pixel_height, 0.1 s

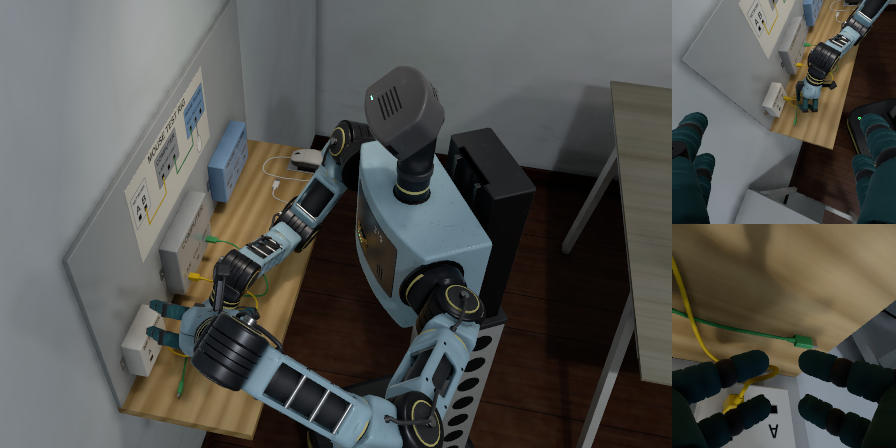R -254 1262 849, -42 87 -26, 34 -12 -93, 18, tips 19 -17 109, 19 17 109, -19 18 109, -19 -17 109. L -168 829 606, -30 67 67, 95 29 14, 112, tips 19 66 131, 19 -66 131, -19 -66 131, -19 66 131. Base. Camera 1338, 2 72 70, 100 -3 0

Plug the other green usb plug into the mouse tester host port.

R187371068516497504500i500500500m500500500r500500500 L201322509500500500500 B500500500
